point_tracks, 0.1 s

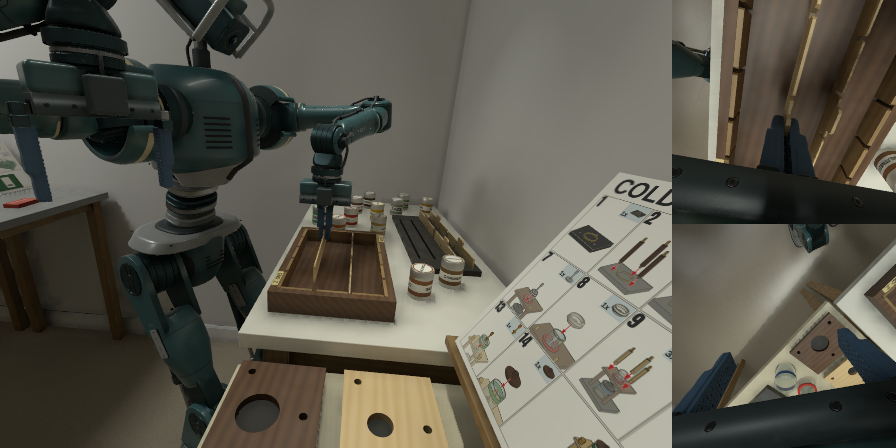R -264 -48 366, -6 95 32, 65 -21 73, 110. L -27 21 717, -5 95 31, 100 7 -5, 3. Base. Camera 347, 5 -95 -32
0: (90.2, 68.9, 0.327)
1: (34.6, 189.0, 0.318)
2: (167.6, 176.6, 0.413)
10: (325.7, 180.5, 0.679)
11: (328.5, 232.6, 0.717)
12: (318.3, 231.9, 0.718)
base: (0.000, 0.000, 0.000)

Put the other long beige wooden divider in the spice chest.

0: (90.3, 68.9, 0.327)
1: (34.7, 189.0, 0.318)
2: (167.7, 176.6, 0.413)
10: (325.8, 181.8, 0.681)
11: (327.9, 233.7, 0.719)
12: (319.0, 233.0, 0.720)
